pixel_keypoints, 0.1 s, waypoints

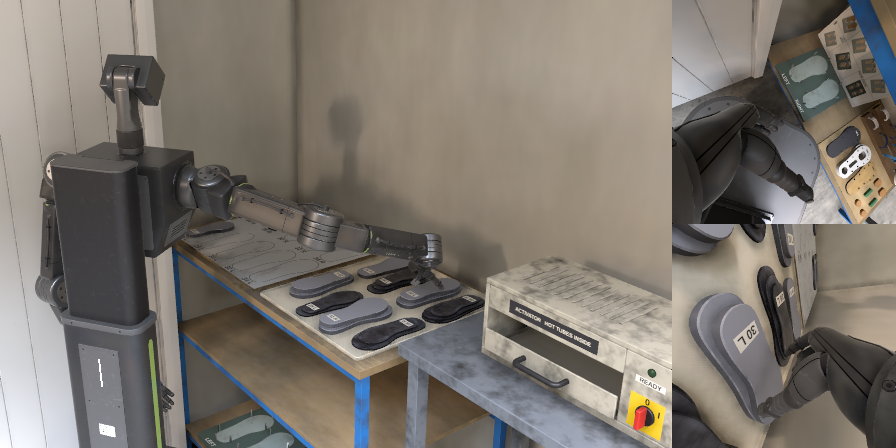R 248 150 2161, 50 61 62, -58 -30 76, 50, tips 13 -3 105, 13 82 106, 6 37 62, -8 34 55, -18 32 50. L -485 513 2381, 82 56 -12, 20 -47 -86, 81, tips 13 10 103, 18 -89 104, 3 -90 105, -10 -90 102, -24 -88 86. Base. Camera 1804, 0 -93 -36

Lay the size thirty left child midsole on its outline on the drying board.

R572552503600598504584586502t500500500m500500500r500500500l500500499 L303724500335752500334766500t500500500r500500500l500500500 B500500500
